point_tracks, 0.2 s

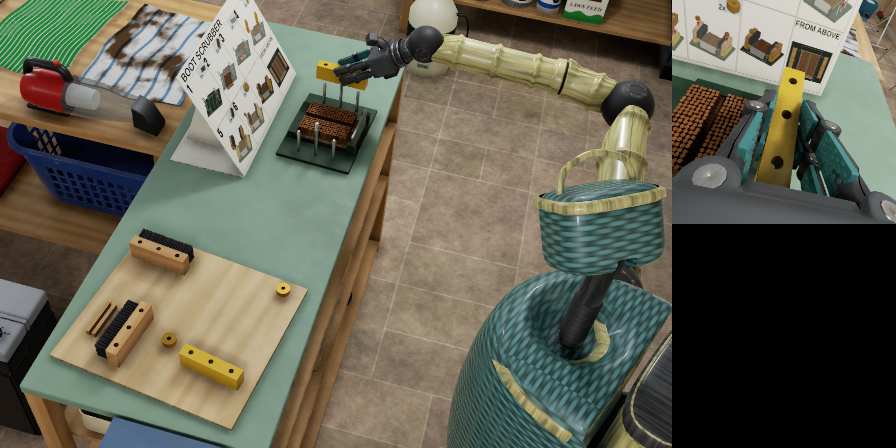R 26 -384 2063, -80 17 57, 31 -70 64, 26. Camera 1417, 5 -66 -75
0: (385.3, 56.7, 1.995)
1: (342.5, 75.5, 2.049)
2: (348.0, 65.0, 2.078)

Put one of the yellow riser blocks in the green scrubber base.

0: (384.7, 63.7, 2.011)
1: (342.8, 82.0, 2.067)
2: (347.6, 72.9, 2.093)
